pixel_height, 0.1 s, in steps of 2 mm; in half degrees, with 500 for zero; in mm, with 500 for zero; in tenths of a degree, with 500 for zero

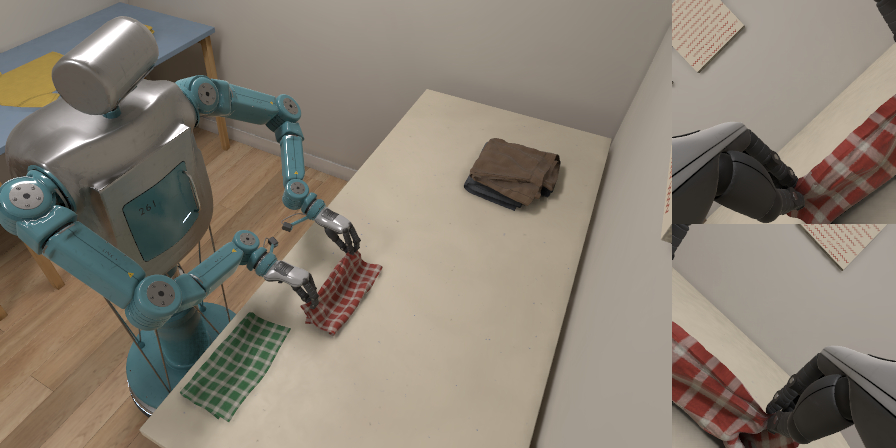R -55 1008 730, 46 85 -27, 73 -53 -43, 0, tips 12 39 125, 22 49 125, 5 51 125. L 47 1009 906, 45 85 -27, -73 53 43, 0, tips 16 -36 125, 22 -50 126, 7 -49 125. Base. Camera 1852, 0 71 71, 100 0 0

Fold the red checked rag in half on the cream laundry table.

R307301416495500493501t507534484i496480489m501489494 L346251416496500492500t503466483i496523488m498510494 B500500500
